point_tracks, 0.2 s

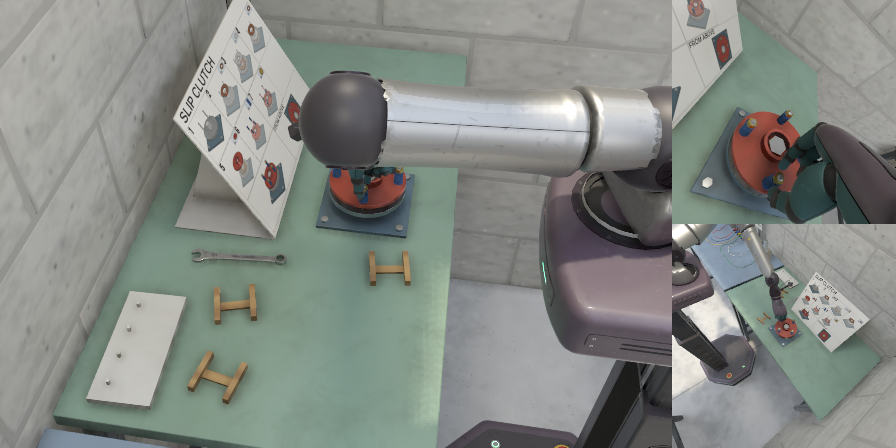R 51 -69 1325, 0 68 73, 34 -69 64, 13, tips 15 27 124, 16 66 125, 7 46 66, -10 40 59, -21 40 53. Base. Camera 1875, 0 -69 -73
0: (365.2, 132.5, 1.237)
1: (360.4, 190.5, 1.314)
2: (366.4, 178.3, 1.335)
3: (0.015, 0.027, 0.124)
4: (0.016, 0.066, 0.125)
5: (0.007, 0.046, 0.066)
6: (-0.010, 0.040, 0.059)
7: (-0.021, 0.040, 0.053)
base: (0.000, 0.000, 0.000)

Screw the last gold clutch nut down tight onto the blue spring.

0: (365.7, 132.7, 1.237)
1: (362.7, 190.6, 1.314)
2: (365.3, 178.4, 1.335)
4: (0.015, 0.066, 0.126)
5: (0.006, 0.043, 0.073)
6: (-0.010, 0.040, 0.062)
7: (-0.021, 0.039, 0.058)
